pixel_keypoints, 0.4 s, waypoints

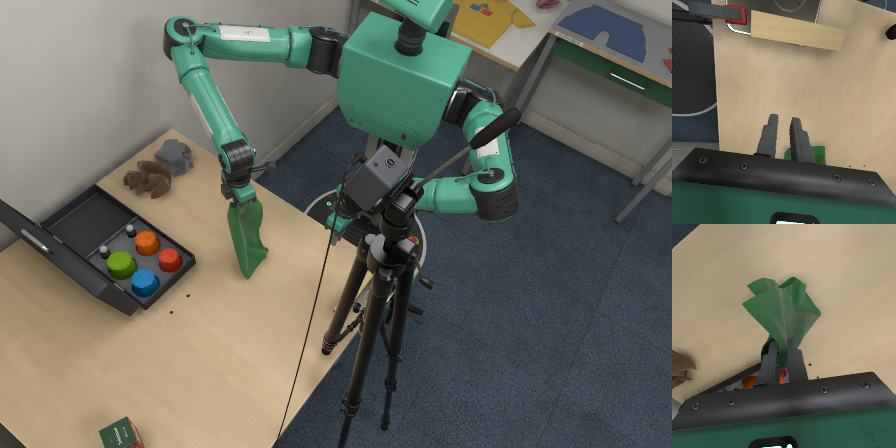R -274 -46 1466, -12 59 80, 57 70 -44, 10. L -1 43 1509, -23 66 72, -54 53 -65, 16. Base. Camera 1418, 11 -58 -81

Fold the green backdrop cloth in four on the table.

R388406481388447480390456480 L509479500495526500502516500 B499500500
